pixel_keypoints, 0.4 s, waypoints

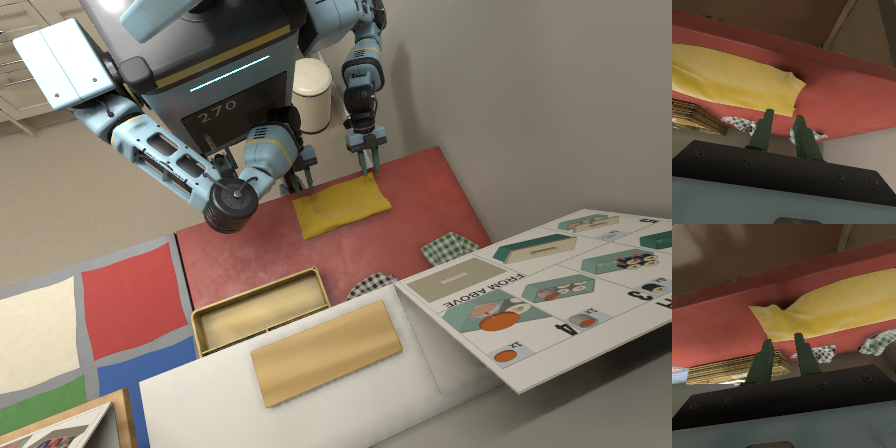R -94 -102 978, 21 83 51, 93 -33 15, 30. L 106 -168 1010, 20 85 48, 94 -31 16, 29. Base. Camera 964, 4 -33 -94

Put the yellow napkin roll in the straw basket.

R457391495459453496478443498 L528360498541414499526421499 B500500500
